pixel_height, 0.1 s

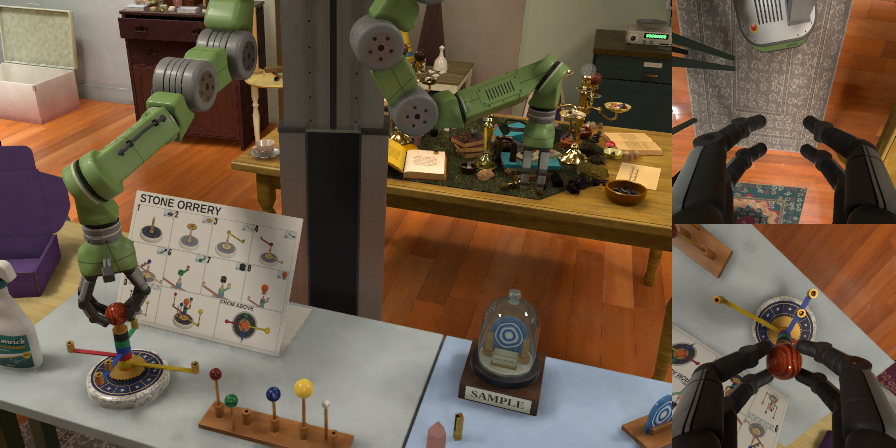R -382 688 987, 0 100 0, -94 0 -35, 26, tips 19 -21 143, 18 21 145, -18 20 144, -18 -20 144. L 466 652 1480, 0 100 0, 26 0 97, 40, tips 18 28 147, 18 -28 147, -18 -28 147, -18 28 146. Base. Camera 847, 0 46 89, 100 0 0

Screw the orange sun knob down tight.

R116311160500448500497t500501500i500497499m500498499r500502500 L531179195500500500499i500499499m500499499r500500500 B500500500
